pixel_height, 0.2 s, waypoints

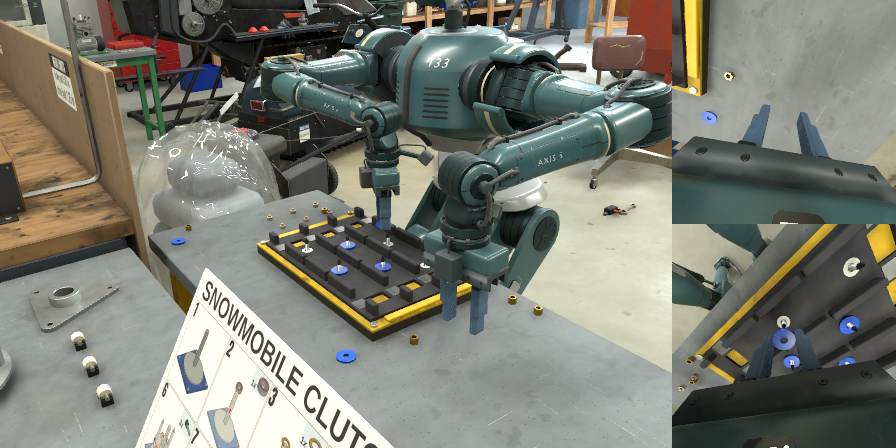R 73 501 1155, 0 100 0, 10 0 -99, 31. L 157 482 752, 0 100 -1, 64 -1 -77, 39. Base. Camera 585, -2 40 92, 100 5 0

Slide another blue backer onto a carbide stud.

R387220081500500500469 L462317102
